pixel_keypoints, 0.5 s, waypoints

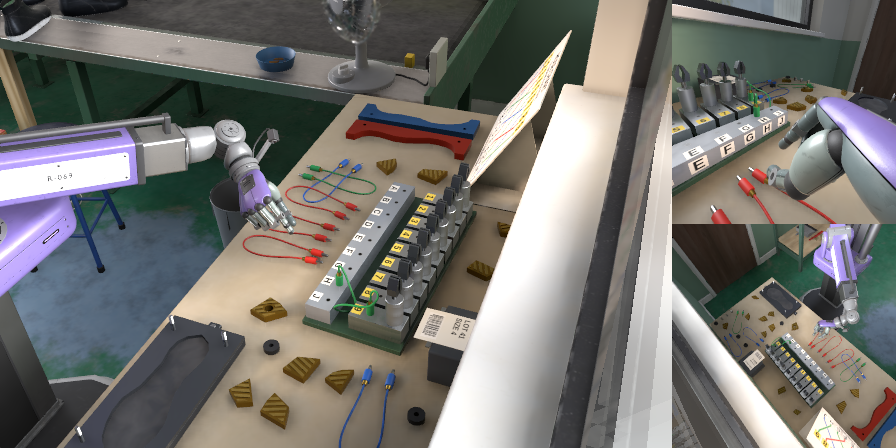R -95 1 1440, 64 71 28, -5 40 -91, 9, tips 14 28 122, 15 67 123, 6 36 87, -9 32 78, -18 32 70. Base. Camera 962, -4 -79 -61

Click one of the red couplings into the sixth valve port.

R417442531459497522452511523t500500500i500500500m500500499r500500499l501500500 B500500500
